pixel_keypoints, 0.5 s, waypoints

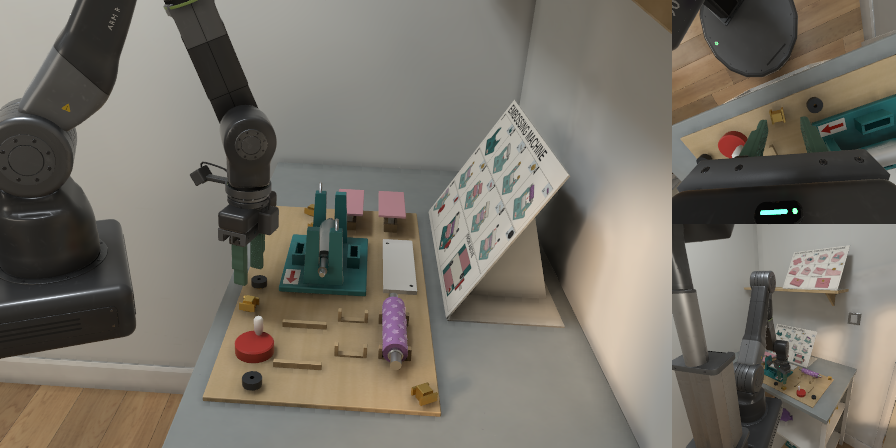R -140 72 1041, -5 89 45, 34 -40 85, 46. Base. Camera 600, 3 -90 -44

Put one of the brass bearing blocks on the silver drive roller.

R408479493403596491418565493 B500500500
